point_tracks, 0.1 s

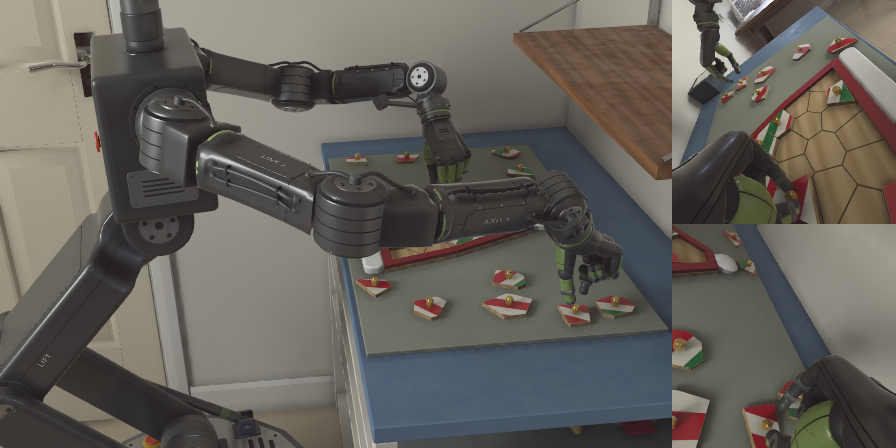R 370 104 1343, 4 90 44, 72 -33 61, 11, tips 15 28 124, 15 65 125, 6 44 74, -10 41 66, -21 40 59. L 199 -60 1695, 4 90 44, -29 -41 87, 1, tips 15 -36 124, 16 -58 125, 7 -45 63, -10 -43 56, -22 -42 51. Base. Camera 757, -4 -90 -44
0: (583.1, 220.2, 1.290)
1: (571.0, 294.5, 1.334)
2: (582.1, 286.8, 1.353)
3: (0.015, 0.028, 0.124)
4: (0.015, 0.065, 0.125)
5: (0.006, 0.044, 0.074)
6: (-0.010, 0.041, 0.066)
7: (-0.021, 0.040, 0.059)
10: (439.0, 133.6, 1.643)
11: (436.0, 190.2, 1.704)
12: (440.2, 194.2, 1.686)
13: (0.015, -0.036, 0.124)
14: (0.016, -0.058, 0.125)
15: (0.007, -0.045, 0.063)
16: (-0.010, -0.043, 0.056)
17: (-0.022, -0.042, 0.051)
base: (0.000, 0.000, 0.000)

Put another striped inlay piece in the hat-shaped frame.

0: (583.4, 223.7, 1.293)
1: (571.3, 297.7, 1.336)
2: (582.3, 290.0, 1.355)
3: (0.015, 0.029, 0.124)
6: (-0.010, 0.040, 0.065)
10: (439.1, 135.2, 1.643)
11: (436.2, 191.7, 1.704)
12: (440.3, 195.7, 1.686)
13: (0.016, -0.049, 0.119)
14: (0.018, -0.045, 0.121)
16: (-0.011, -0.044, 0.055)
